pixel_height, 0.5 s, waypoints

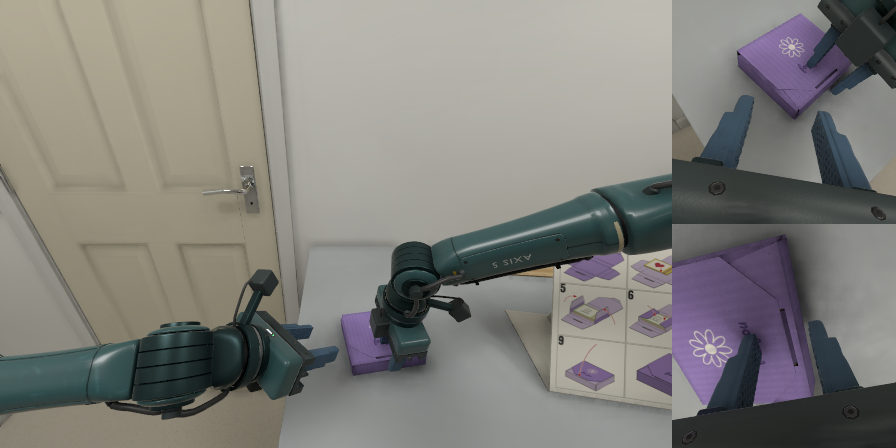R 98 422 331, -4 98 17, 17 17 -97, 40. L -30 349 289, 58 57 58, 71 -1 -70, 48. Base. Camera 458, 0 45 89, 100 0 0

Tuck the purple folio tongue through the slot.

R397327114498500500531 L316341109499499499524 B500500500
